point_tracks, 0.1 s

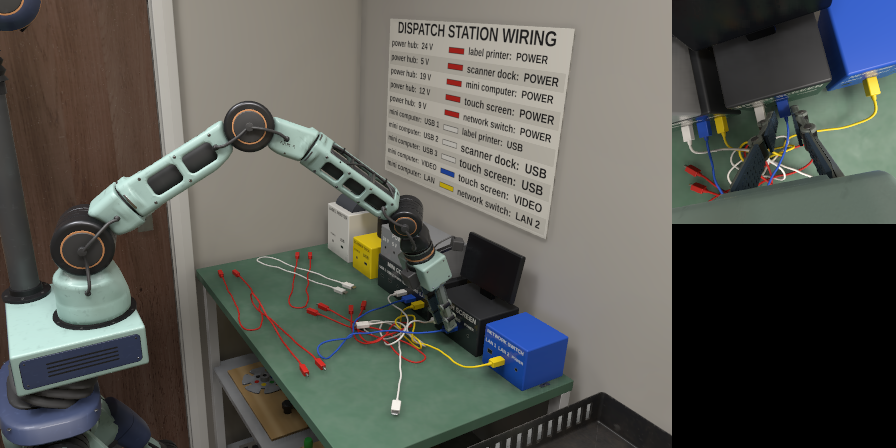R 237 207 1333, 35 79 50, 48 31 -82, 26. Base. Camera 730, 1 -94 -35
0: (427.7, 276.2, 1.273)
1: (436.2, 312.3, 1.352)
2: (449.2, 321.3, 1.314)
base: (0.000, 0.000, 0.000)

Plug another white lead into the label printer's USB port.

0: (412.8, 258.3, 1.279)
1: (423.5, 295.9, 1.356)
2: (434.8, 304.8, 1.317)
